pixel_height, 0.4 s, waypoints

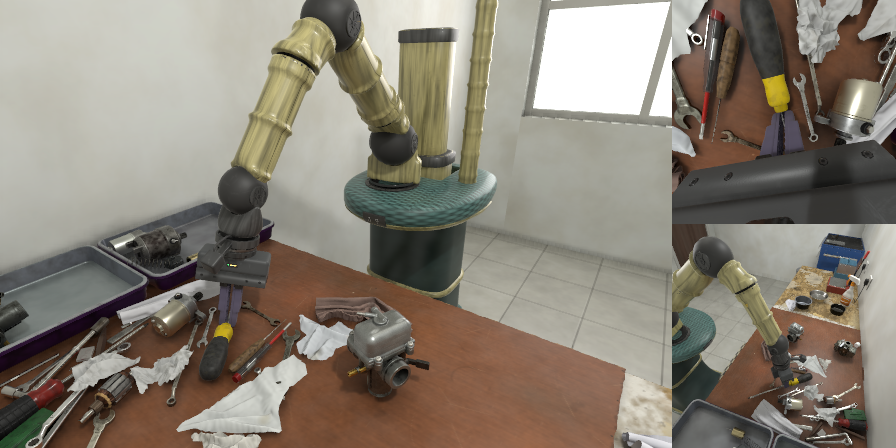R -195 419 555, -20 97 -15, -98 -21 -2, 5. Camera 437, -1 41 91, 100 3 0

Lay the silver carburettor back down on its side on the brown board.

R228315023500500500511
